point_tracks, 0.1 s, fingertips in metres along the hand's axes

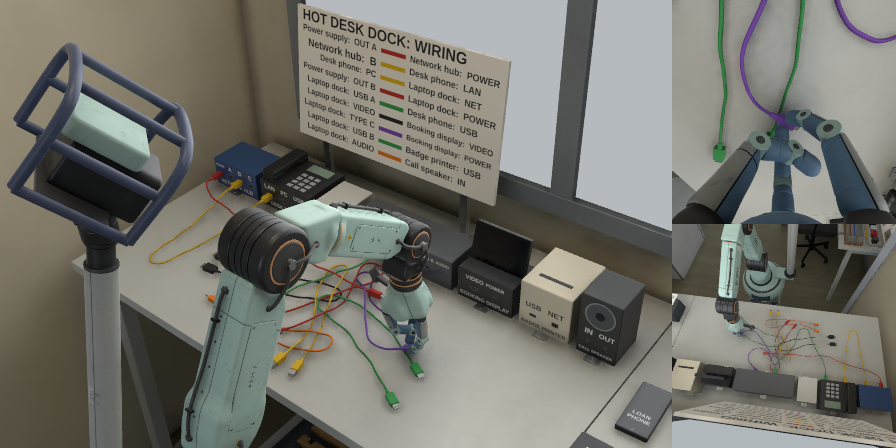R 139 226 1649, 8 81 58, 99 -15 7, 19, tips 0 29 102, 12 4 148, -11 3 148. Base. Camera 1179, -7 -81 -58
0: (405.4, 293.7, 1.579)
1: (397.8, 343.2, 1.648)
2: (417.7, 340.0, 1.650)
3 thumb: (0.000, 0.029, 0.102)
4 index: (0.012, 0.004, 0.148)
5 middle: (-0.011, 0.003, 0.148)
base: (0.000, 0.000, 0.000)

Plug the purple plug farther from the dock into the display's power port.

0: (401.9, 292.5, 1.583)
1: (395.3, 342.3, 1.651)
2: (413.3, 338.2, 1.656)
3 thumb: (0.000, 0.028, 0.102)
4 index: (-0.009, 0.002, 0.138)
5 middle: (0.010, 0.001, 0.137)
